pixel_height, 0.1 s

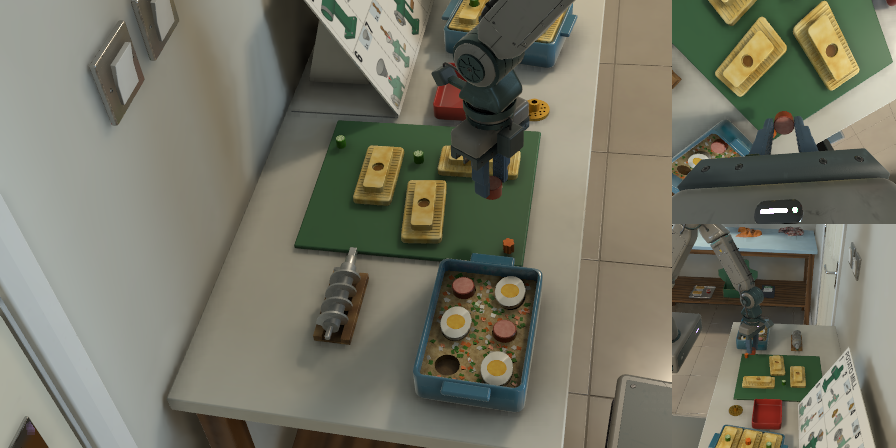R 99 954 974, 0 100 0, 71 -1 70, 29. Base. Camera 1047, -9 72 69, 99 13 0

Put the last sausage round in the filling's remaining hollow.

R482206093500500500499 B500500500
